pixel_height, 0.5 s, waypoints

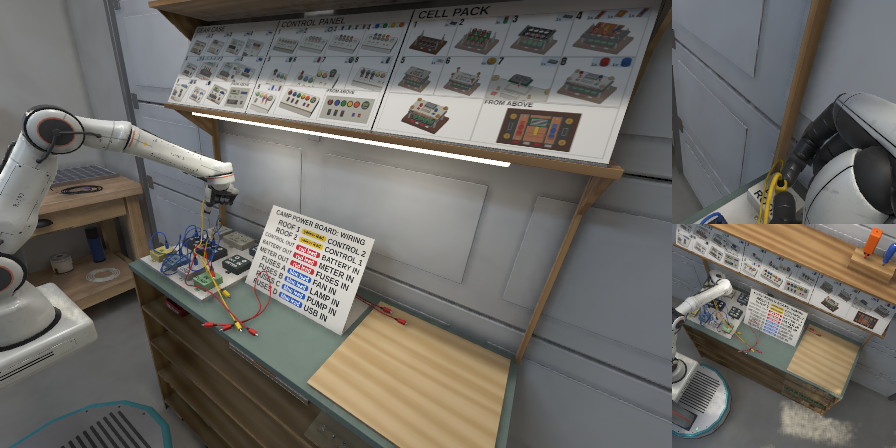R -492 479 1165, -41 90 16, 4 -16 99, 0, tips 22 51 154, 26 78 157, 9 64 89, -14 61 79, -31 60 72. Base. Camera 662, 3 40 91, 100 -6 0

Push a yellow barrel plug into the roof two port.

R223212131494543520500t503516492i503485491m500500500r500500500l501499500 B500500500
